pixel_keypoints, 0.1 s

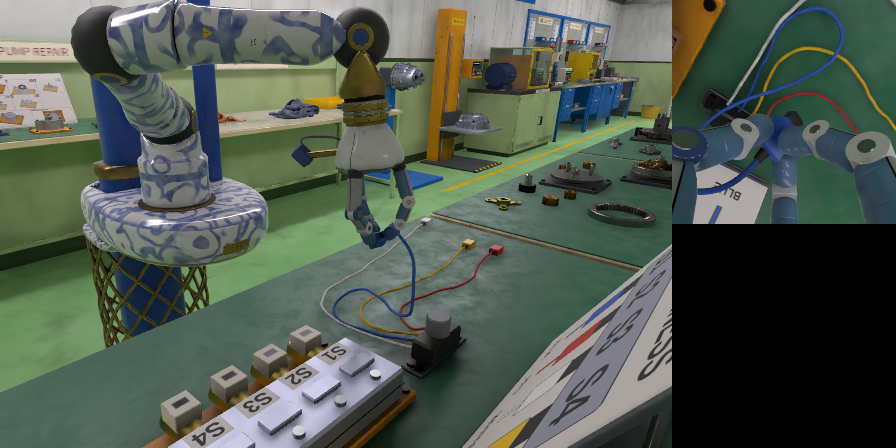R 55 10 649, 10 95 29, 56 -30 77, 10, tips 0 -17 146, 4 3 140, -15 9 146. Base. Camera 376, 1 -94 -34

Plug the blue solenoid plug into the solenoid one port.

R519387464525525454530519447t500513493i500501500m514481488
